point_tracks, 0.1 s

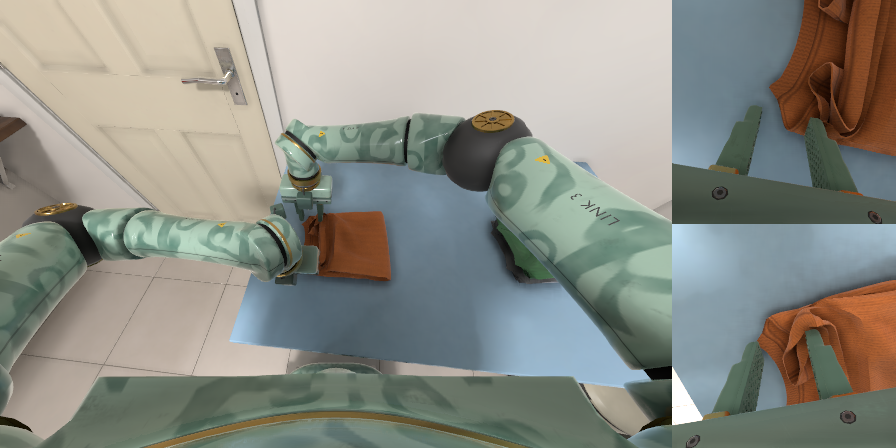R -65 -21 582, 0 59 81, 100 4 -3, 38. L -84 96 507, 4 31 95, 100 3 -5, 38. Base. Head 0 56. Camera 507, 0 -56 -83
0: (304.9, 180.4, 0.486)
1: (299.0, 214.3, 0.583)
2: (321.1, 215.2, 0.581)
10: (284.1, 256.8, 0.393)
11: (310.6, 265.9, 0.506)
12: (285.1, 265.0, 0.509)
base: (0.000, 0.000, 0.000)
head: (0.000, 0.977)

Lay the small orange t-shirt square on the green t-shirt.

0: (301.1, 180.3, 0.486)
1: (295.2, 214.3, 0.584)
2: (317.9, 215.2, 0.582)
10: (278.7, 256.7, 0.394)
11: (306.3, 265.8, 0.506)
12: (280.9, 264.9, 0.510)
head: (0.002, 0.978)
